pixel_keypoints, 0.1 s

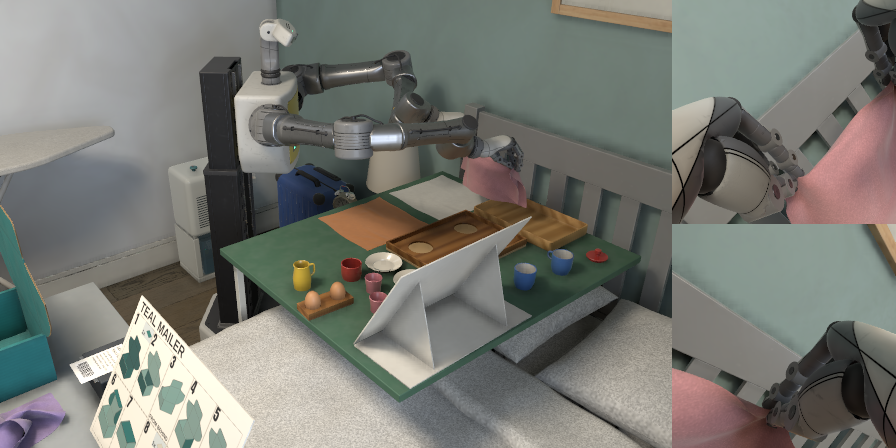R 533 -176 1973, 60 64 49, 77 -62 -13, 0, tips 18 46 135, 27 54 136, 4 52 135, -11 51 132. L 419 -250 2104, 44 75 49, -88 47 7, 0, tips 19 -54 130, 28 -62 136, 5 -59 135, -11 -54 132. Base. Camera 978, -1 -88 -47

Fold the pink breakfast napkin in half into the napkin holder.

R663375487679420488685413488t505540477i491475487m502489494r500500500 L621340489632389488638383488t503474484i493524489m500511494 B500500500
